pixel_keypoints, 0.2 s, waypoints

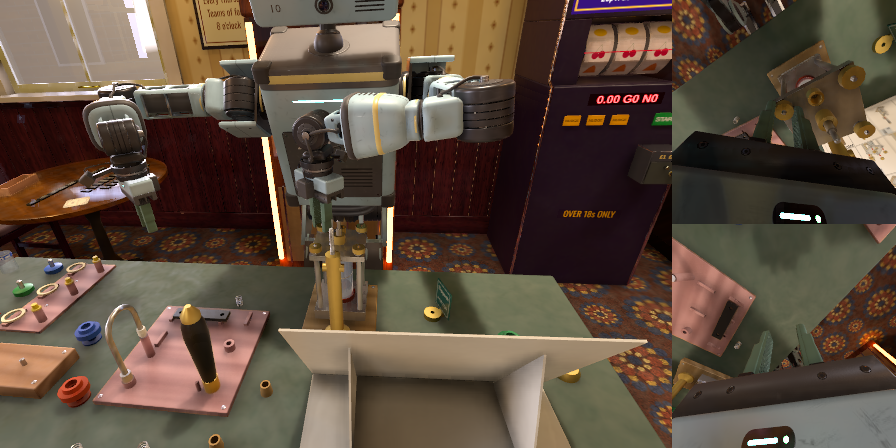R -447 0 860, 5 88 47, -67 -32 67, 34. L -31 -1 805, 5 88 47, 65 33 -69, 24. Base. Camera 1346, -5 -88 -47

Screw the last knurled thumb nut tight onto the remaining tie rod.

R297428500 L481422499486501507484495491 B500500500
